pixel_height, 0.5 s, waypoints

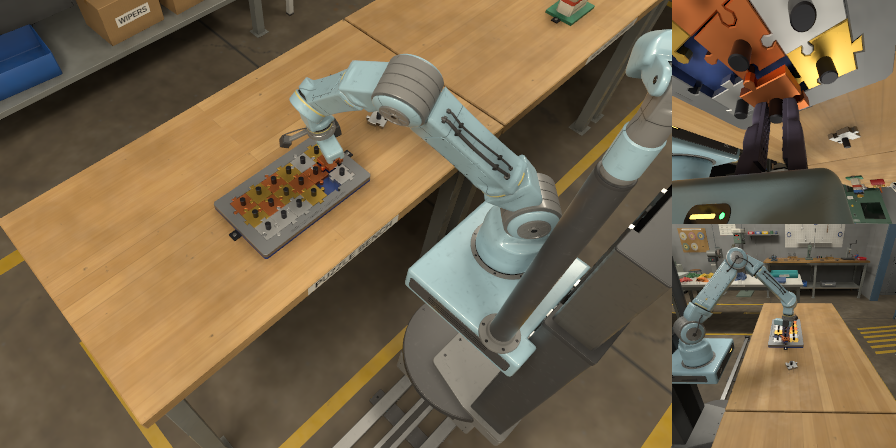R -10 1003 870, 17 98 8, -41 0 91, 13. Base. Camera 1060, 1 84 55, 100 -1 0

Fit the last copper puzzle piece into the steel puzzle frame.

R327153051500500500487 B500499500
